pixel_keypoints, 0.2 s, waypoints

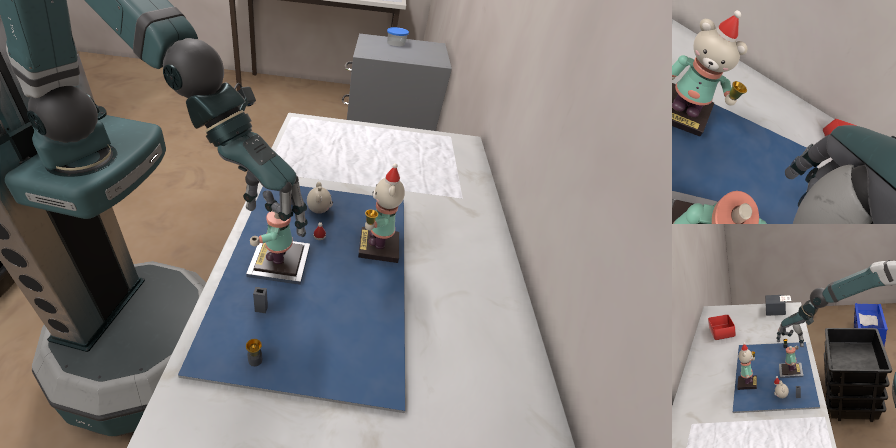R -96 -13 638, -5 75 66, 84 40 -38, 60, tips 16 -4 124, 15 98 125, 6 44 74. Camera 554, 7 -75 -66

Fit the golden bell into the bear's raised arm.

R430425446419509450450537454t499513500i500487500m500500499
